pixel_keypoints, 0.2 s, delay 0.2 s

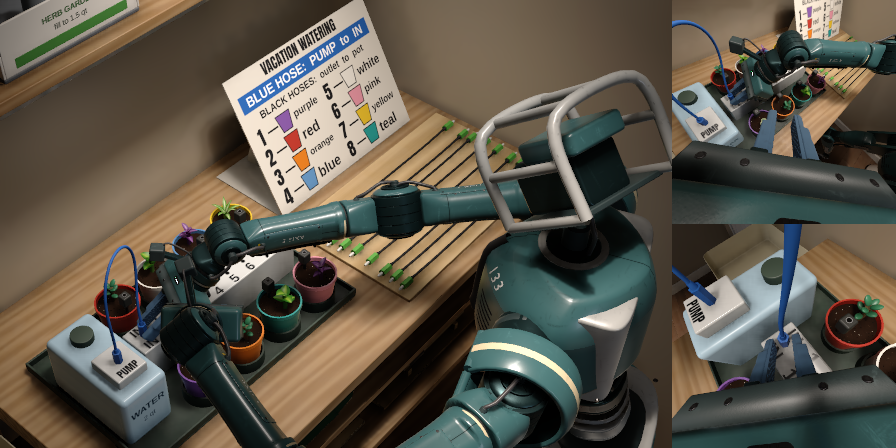R -319 175 1805, -66 69 28, -40 -65 65, 23. L -186 131 1596, 3 -8 100, 100 3 -3, 22. Base. Camera 1488, 1 -72 -69

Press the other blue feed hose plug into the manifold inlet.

R357579499316664499309638499 L364649500 B500500500
